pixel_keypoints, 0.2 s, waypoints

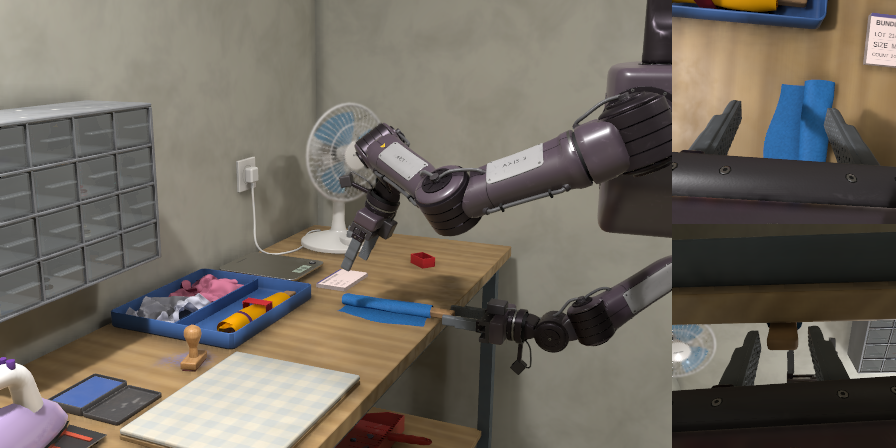R 242 190 1617, -89 -10 44, -45 27 -85, 44. L 42 73 1626, -37 84 40, 44 -22 87, 77. Base. Camera 1405, -1 -97 -24

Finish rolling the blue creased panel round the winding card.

R670648501618627501609641501 L541478500 B500500500
